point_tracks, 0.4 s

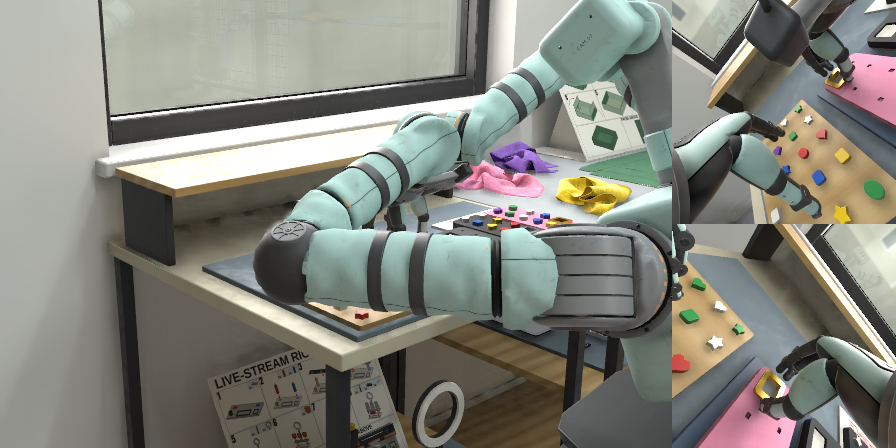R 114 21 1430, -1 95 30, -69 -22 69, 35, tips 13 13 104, 18 61 106, 3 61 106. L 65 40 1287, 0 96 28, 65 21 -73, 81, tips 13 10 103, 18 -86 105, 4 -90 105. Base. Camera 479, 0 -96 -28
0: (408.2, 163.4, 1.394)
1: (418.4, 239.7, 1.411)
2: (393.0, 231.7, 1.449)
3: (0.013, 0.013, 0.104)
4: (0.018, 0.061, 0.106)
5: (0.003, 0.061, 0.106)
10: (380.5, 169.8, 1.253)
11: (404.2, 258.6, 1.250)
12: (356.5, 242.4, 1.323)
13: (0.013, 0.010, 0.103)
14: (0.018, -0.086, 0.105)
15: (0.004, -0.090, 0.105)
base: (0.000, 0.000, 0.000)

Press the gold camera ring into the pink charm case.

0: (408.4, 159.6, 1.393)
1: (419.6, 236.3, 1.408)
2: (392.2, 227.8, 1.449)
3: (0.013, 0.013, 0.105)
4: (0.018, 0.065, 0.106)
5: (0.004, 0.066, 0.105)
10: (380.6, 169.8, 1.253)
11: (404.2, 258.5, 1.250)
12: (356.5, 242.4, 1.323)
14: (0.018, -0.089, 0.104)
